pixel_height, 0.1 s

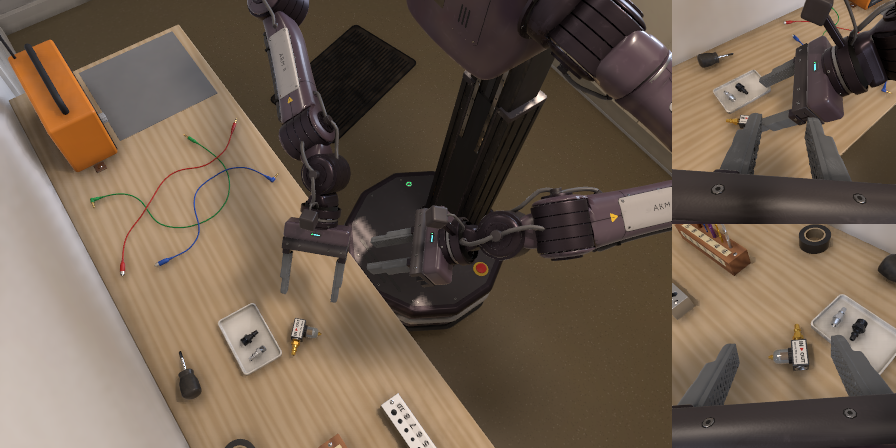R -40 965 370, -14 64 -76, -98 0 18, 78. L 72 847 385, -81 57 11, 16 3 99, 36. Camera 1088, 1 89 46, 100 -1 0

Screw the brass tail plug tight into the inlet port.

done
